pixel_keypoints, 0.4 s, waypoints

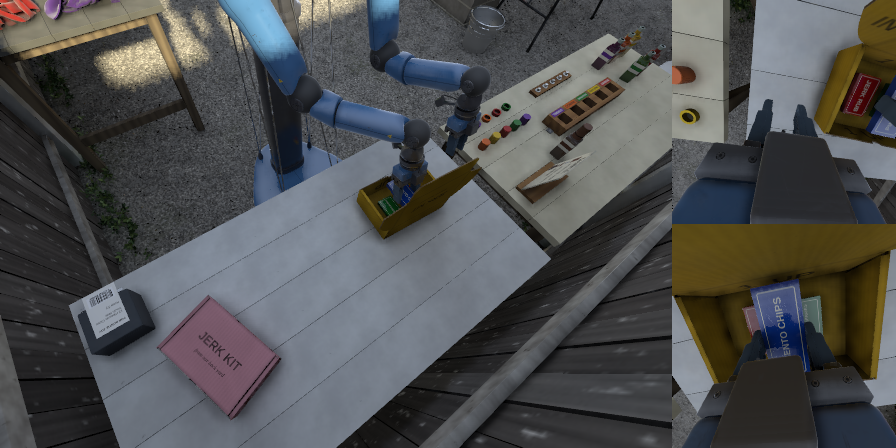R 221 -95 976, 6 62 78, -85 44 -29, 56. L 388 -247 1004, 6 60 80, -82 49 -30, 32. Base. Camera 893, 8 -43 -90

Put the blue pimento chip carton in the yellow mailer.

R570421536575454533555470531 L627337500611390500623381500 B500500501
